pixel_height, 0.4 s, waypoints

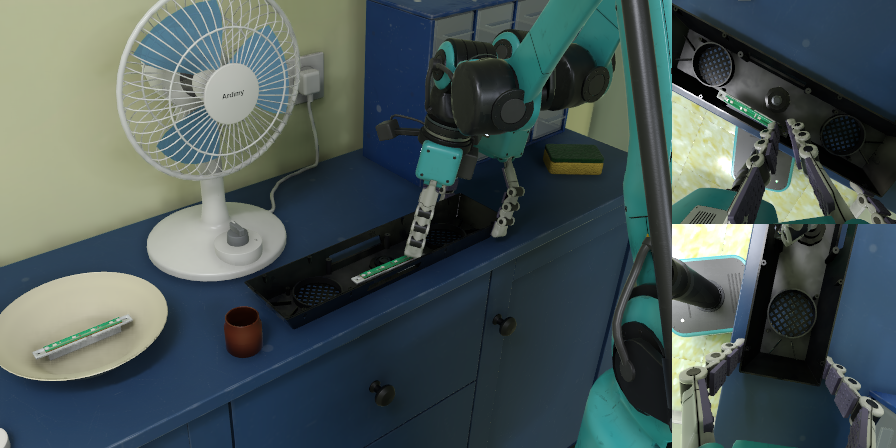R 214 576 981, -20 97 -15, -61 0 79, 100. L 115 549 868, -18 98 -1, 21 5 98, 16. Camera 599, 0 52 86, 100 0 0

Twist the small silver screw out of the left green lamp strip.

R471215023500500500495 L417237053501552500493
